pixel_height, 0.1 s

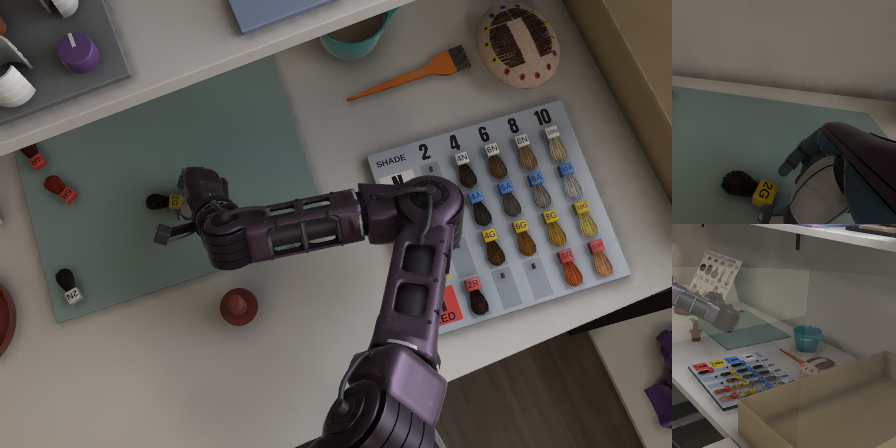R -238 1094 302, -50 86 0, 1 0 100, 19, tips 13 18 104, 13 61 105, 6 37 62, -8 33 55, -18 33 50. Base. Camera 1130, 0 97 23, 100 0 0

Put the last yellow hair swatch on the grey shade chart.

R177200026500501499494t500504500i500495500m500500500r500500500l500500500 B500500500
